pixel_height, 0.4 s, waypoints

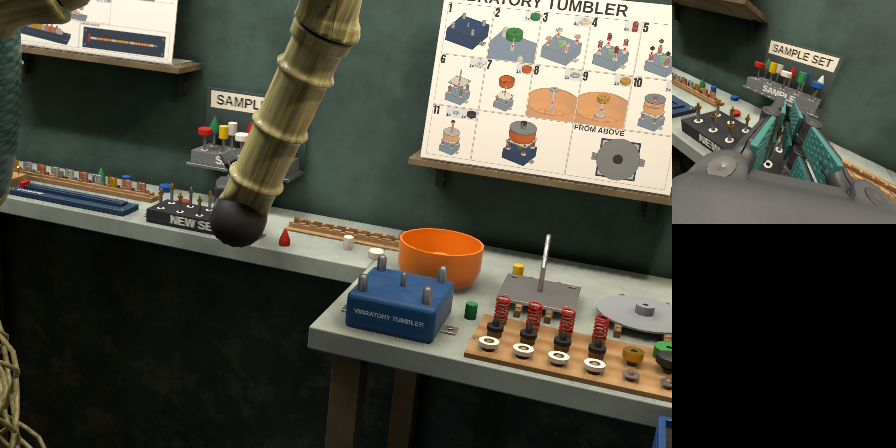R -133 411 1524, -8 0 100, 100 1 8, 9. Camera 520, 2 30 95, 100 -8 0

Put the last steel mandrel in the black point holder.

R241184101500500500491
